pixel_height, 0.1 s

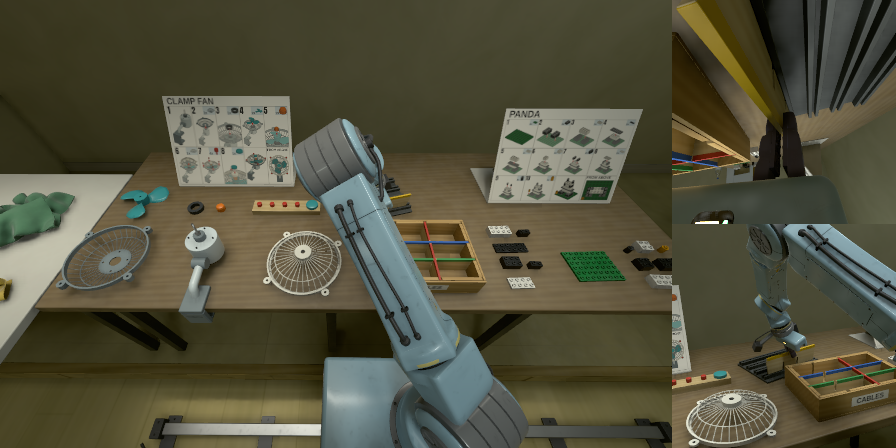R 144 606 612, 37 91 19, -27 -9 96, 4. Camera 674, 0 76 65, 100 0 0

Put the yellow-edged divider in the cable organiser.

R382192099500500500496
